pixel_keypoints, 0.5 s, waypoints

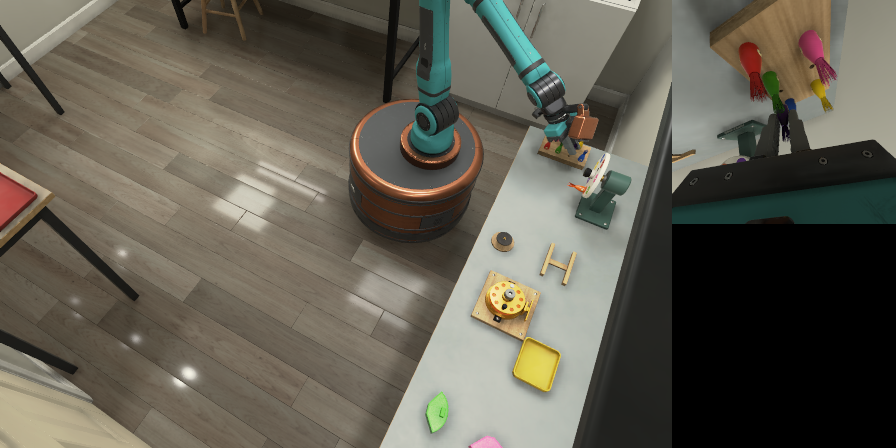R 741 -235 1396, 59 69 42, 65 -71 27, 14. Base. Camera 1952, -3 -52 -85

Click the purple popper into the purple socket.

R716350479730399482737395466
